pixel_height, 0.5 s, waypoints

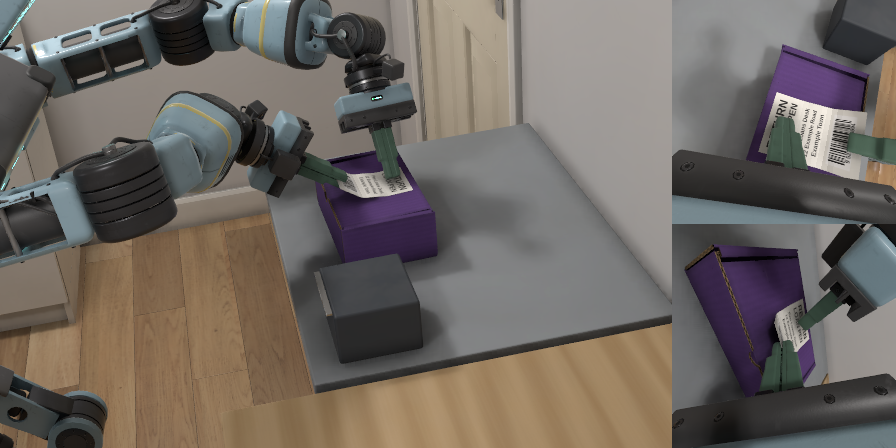R -80 754 1399, 80 58 17, 56 -82 12, 0. L 1 763 1423, 16 81 -56, -96 -1 -29, 0. Base. Camera 854, -6 51 86, 99 11 0

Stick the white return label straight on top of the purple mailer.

R336176101500500500500 L368175088500500500501 B500500500
